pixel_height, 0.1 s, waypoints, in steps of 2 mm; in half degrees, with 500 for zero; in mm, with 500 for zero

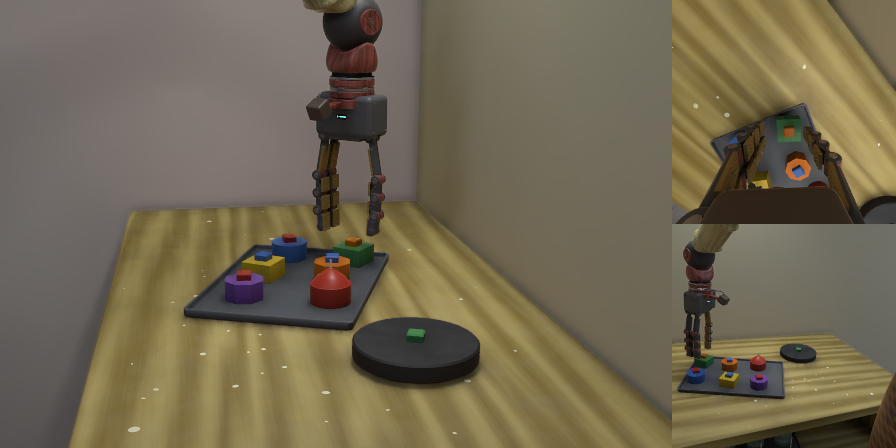R 22 300 1177, 0 100 0, 85 0 -53, 62. Camera 1228, 0 25 97, 100 0 0

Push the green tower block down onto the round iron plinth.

R351221461500500500500
